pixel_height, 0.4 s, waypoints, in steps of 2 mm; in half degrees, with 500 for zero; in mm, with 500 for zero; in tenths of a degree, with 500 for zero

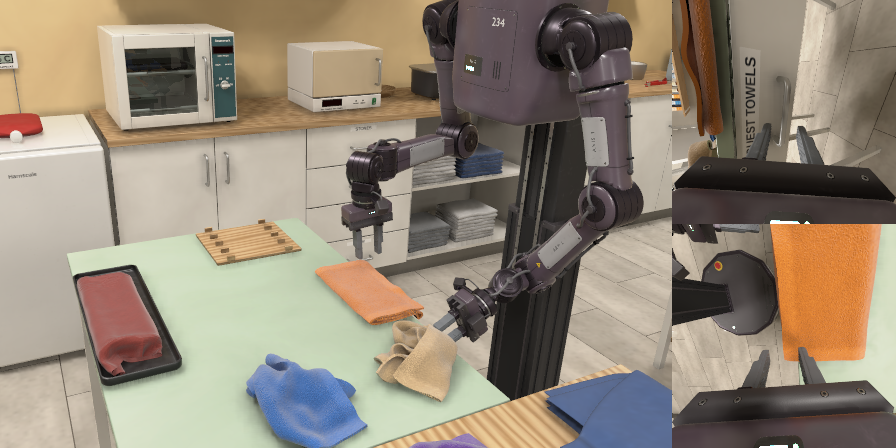R 91 631 1396, 8 100 4, -89 9 -44, 40. L 232 765 1217, -79 47 -40, 42 88 21, 36. Base. Camera 1482, 1 38 93, 100 -2 0

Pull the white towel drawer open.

R367249426 L416353348500500500500
